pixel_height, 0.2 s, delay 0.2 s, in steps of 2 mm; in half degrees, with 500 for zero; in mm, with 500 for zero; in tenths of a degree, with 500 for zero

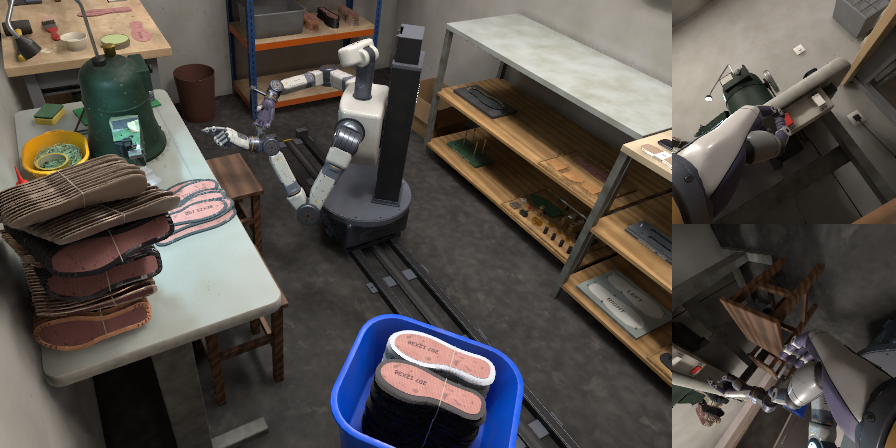R -287 1167 2068, -16 -31 -94, -17 94 -28, 47, tips 15 16 124, 21 78 125, 4 78 125, -13 78 122, -28 80 110. L -412 1090 1701, -88 42 -21, 41 91 9, 0, tips 33 -78 94, 29 -110 121, 6 -40 64, -10 -37 59, -22 -38 54. Base. Camera 1706, 4 65 76, 100 -6 0

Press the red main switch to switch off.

R256117269500500500499t500500500i500500500r500500500l500500500 L207145307t500500500i500500500m500500500r500500501l501501500 B500500500
